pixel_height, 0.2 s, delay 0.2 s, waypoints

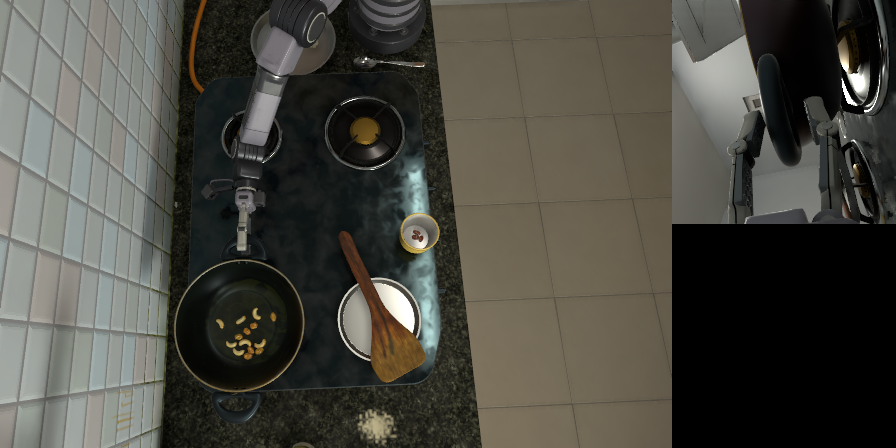R -178 900 207, 1 0 -100, 0 100 0, 33. Camera 1083, 0 96 27, 100 0 0

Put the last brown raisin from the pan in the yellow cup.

R242207201500500500540
